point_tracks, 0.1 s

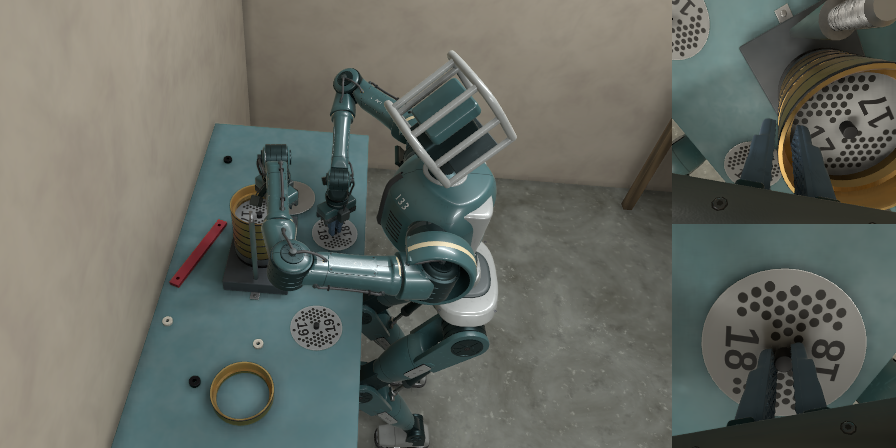R -3 18 1784, -5 67 74, 81 -41 43, 14. L -154 -18 1530, -7 66 74, -72 -55 42, 16. Base. Camera 1353, 5 -67 -74
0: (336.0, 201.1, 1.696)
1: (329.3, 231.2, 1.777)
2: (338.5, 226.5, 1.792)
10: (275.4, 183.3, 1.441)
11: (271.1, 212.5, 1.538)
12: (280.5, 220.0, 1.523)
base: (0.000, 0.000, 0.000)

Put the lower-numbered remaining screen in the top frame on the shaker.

0: (330.5, 195.0, 1.670)
1: (325.9, 224.8, 1.754)
2: (331.3, 222.1, 1.763)
10: (276.2, 182.1, 1.423)
11: (271.1, 211.2, 1.521)
12: (282.1, 219.9, 1.503)
